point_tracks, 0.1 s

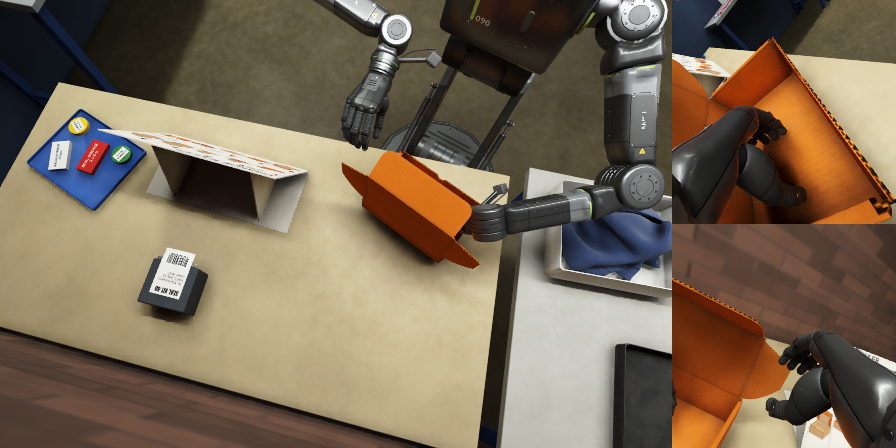R 77 -194 899, -4 78 62, -53 51 -67, 49, tips 15 16 124, 21 79 126, 4 80 126, -12 79 121, -28 81 109. L 254 -16 1057, 0 31 95, 77 61 -20, 75, tips 14 0 124, 20 -91 126, 4 -90 125, -12 -91 121, -27 -93 108. Base. Camera 1818, -2 -32 -95
0: (374.1, 84.7, 0.824)
1: (375.8, 132.1, 0.922)
2: (361.4, 143.2, 0.875)
3: (0.015, 0.016, 0.124)
4: (0.021, 0.079, 0.126)
5: (0.004, 0.080, 0.126)
6: (-0.012, 0.079, 0.121)
7: (-0.028, 0.081, 0.109)
10: (441.8, 200.4, 0.943)
11: (445.1, 227.8, 1.048)
12: (416.0, 206.3, 1.067)
13: (0.014, 0.000, 0.124)
14: (0.020, -0.091, 0.126)
15: (0.004, -0.090, 0.125)
16: (-0.012, -0.091, 0.121)
17: (-0.027, -0.093, 0.108)
base: (0.000, 0.000, 0.000)

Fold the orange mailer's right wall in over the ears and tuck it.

0: (352.5, 74.8, 0.832)
1: (360.4, 116.7, 0.941)
2: (343.5, 131.9, 0.900)
3: (0.015, 0.012, 0.124)
4: (0.021, 0.081, 0.125)
6: (-0.013, 0.081, 0.121)
7: (-0.028, 0.082, 0.109)
10: (438.1, 192.3, 0.941)
11: (439.4, 218.9, 1.049)
12: (411.7, 197.8, 1.063)
13: (0.015, -0.004, 0.125)
14: (0.021, -0.090, 0.126)
15: (0.004, -0.091, 0.125)
17: (-0.027, -0.092, 0.108)
